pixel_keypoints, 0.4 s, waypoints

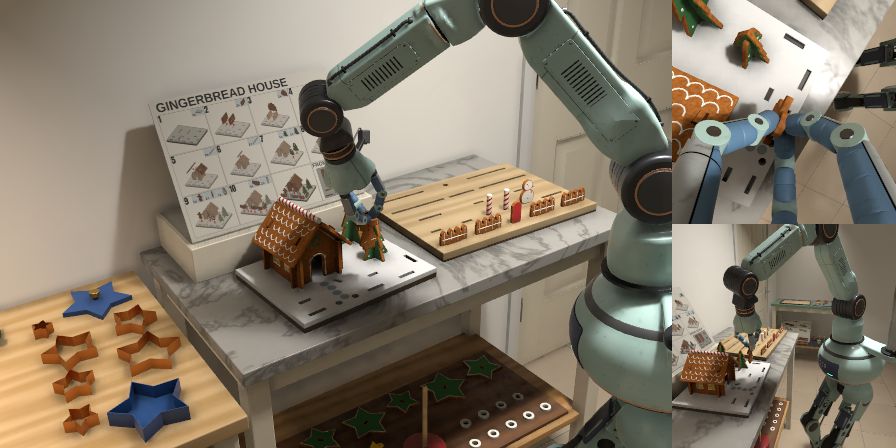R 58 -19 1406, 33 69 64, 58 38 -72, 4, tips 0 -13 147, 7 4 145, -7 5 145. Camera 1628, -5 -90 -44

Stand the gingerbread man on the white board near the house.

R456462469476529470482535473t500512494i495490496m503491497
